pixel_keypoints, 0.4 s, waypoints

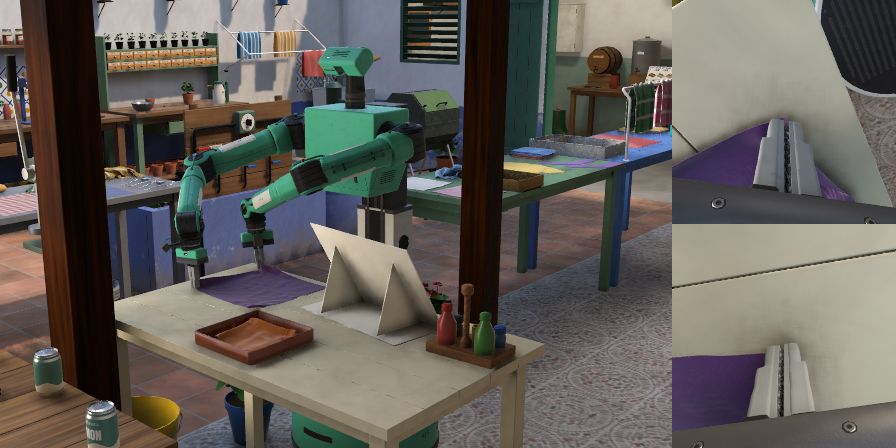R -464 198 2852, 9 98 17, -73 -5 68, 2. L -267 146 3056, 10 98 17, 98 -12 14, 2. Base. Camera 887, -1 -97 -24

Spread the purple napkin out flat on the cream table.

R355535499360589500358588498 L420511500426560500423561500 B500500500
